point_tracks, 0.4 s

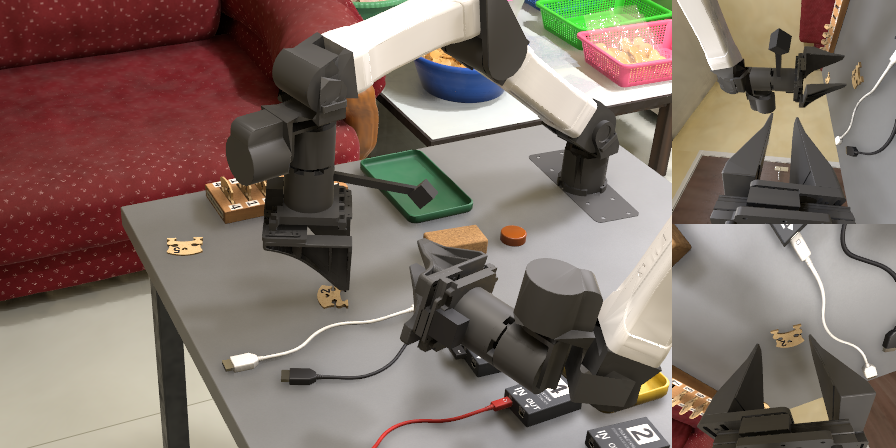R 9 50 1336, -3 84 53, 0 54 -84, 62. L 93 36 1176, -71 -47 53, -23 86 45, 28. Camera 797, 2 -85 -53
0: (346.9, 177.9, 1.272)
1: (342.7, 245.9, 1.371)
2: (343.0, 285.0, 1.302)
10: (514.1, 315.3, 1.113)
11: (417.5, 276.3, 1.187)
12: (429.6, 237.4, 1.165)

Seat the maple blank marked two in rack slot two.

0: (345.6, 180.2, 1.274)
1: (339.9, 248.5, 1.372)
2: (341.3, 287.4, 1.302)
10: (514.2, 315.2, 1.113)
11: (417.6, 276.3, 1.187)
12: (429.6, 237.4, 1.165)
